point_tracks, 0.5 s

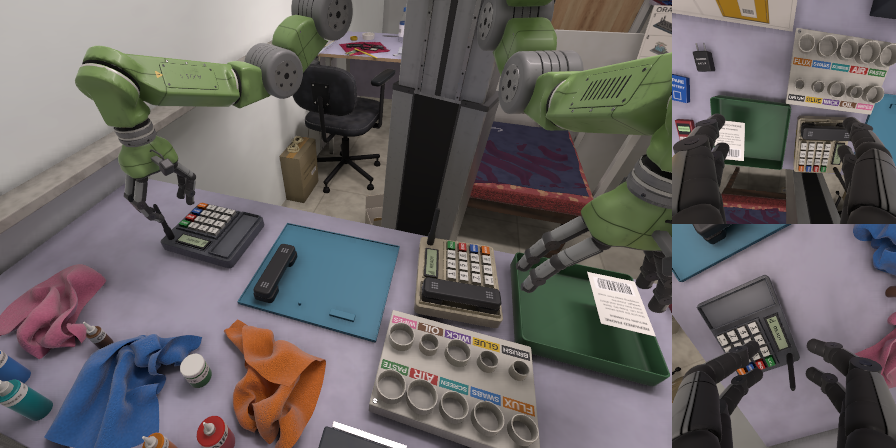R -346 -41 689, 2 74 67, -64 53 -56, 52, tips 18 -34 147, 18 34 146, -18 34 146, -18 -34 147. L 333 77 438, 3 74 67, -97 -13 18, 126, tips 18 74 147, 18 -74 147, -18 -74 147, -18 74 147. Base. Camera 579, -3 -74 -68
0: (145.0, 152.5, 0.608)
1: (184.2, 195.0, 0.709)
2: (152.4, 212.2, 0.669)
3: (0.018, -0.034, 0.147)
4: (0.018, 0.034, 0.146)
5: (-0.018, 0.034, 0.146)
6: (-0.018, -0.034, 0.147)
10: (641.1, 212.4, 0.357)
11: (527.3, 272.7, 0.451)
12: (650.4, 290.7, 0.425)
13: (0.018, 0.074, 0.147)
14: (0.018, -0.074, 0.147)
15: (-0.018, -0.074, 0.147)
16: (-0.018, 0.074, 0.147)
base: (0.000, 0.000, 0.000)

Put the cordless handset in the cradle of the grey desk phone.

0: (199.1, 180.0, 0.588)
1: (217.3, 217.4, 0.695)
2: (217.3, 241.3, 0.643)
6: (-0.018, -0.033, 0.146)
10: (641.6, 212.7, 0.357)
11: (527.6, 272.9, 0.451)
12: (650.7, 291.0, 0.425)
